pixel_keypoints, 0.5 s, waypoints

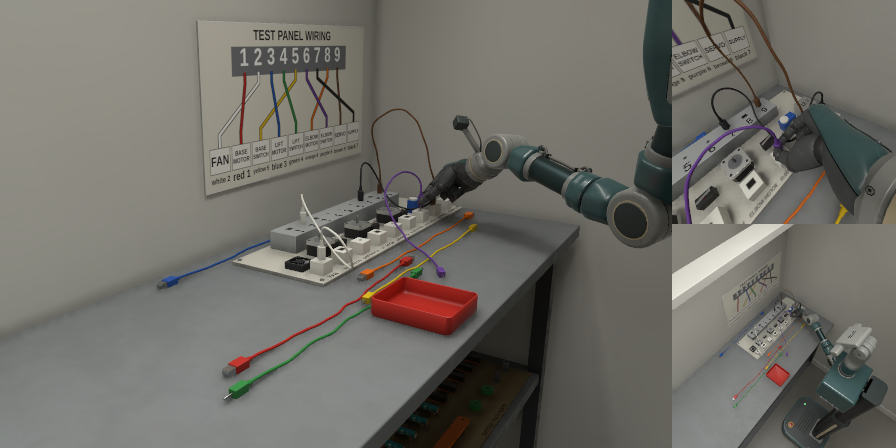R 196 -56 1422, -71 65 26, 9 -28 96, 0, tips 16 36 124, 16 58 126, 6 45 63, -10 43 56, -22 41 51. Base. Camera 399, 1 -96 -28

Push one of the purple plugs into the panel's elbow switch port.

R628412501587467503587465499t501517494i503482493m500500500r500499500l500500500 B500500500
